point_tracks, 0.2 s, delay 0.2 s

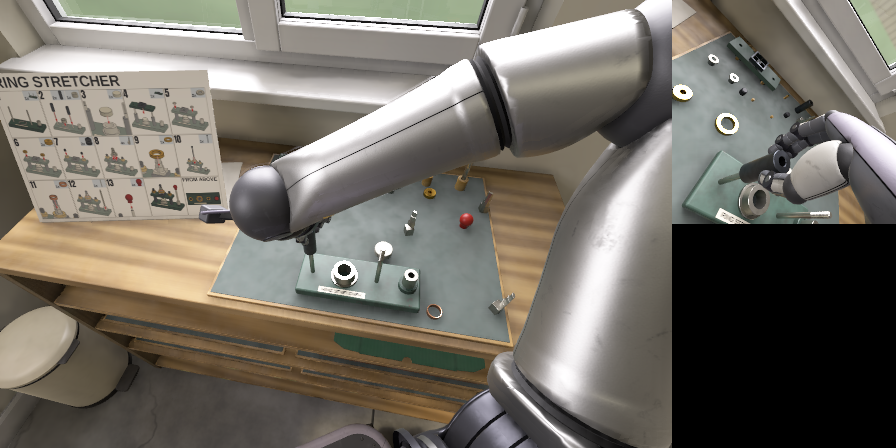R -43 12 494, 0 61 80, 34 -75 57, 15, tips 13 24 104, 20 51 105, 5 51 105, -9 36 47. Base. Head -20 51. Camera 1348, 0 -63 -78
0: (301.5, 175.3, 0.398)
1: (303.3, 239.2, 0.484)
2: (312.0, 222.4, 0.504)
3: (0.013, 0.024, 0.104)
4: (0.020, 0.051, 0.105)
5: (0.005, 0.051, 0.105)
6: (-0.009, 0.036, 0.047)
base: (0.000, 0.000, 0.000)
head: (-0.351, 0.895)

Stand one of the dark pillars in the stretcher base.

0: (306.0, 210.4, 0.452)
1: (308.4, 259.0, 0.541)
2: (313.0, 249.6, 0.553)
3: (0.014, 0.033, 0.102)
4: (0.019, 0.046, 0.103)
5: (0.005, 0.046, 0.103)
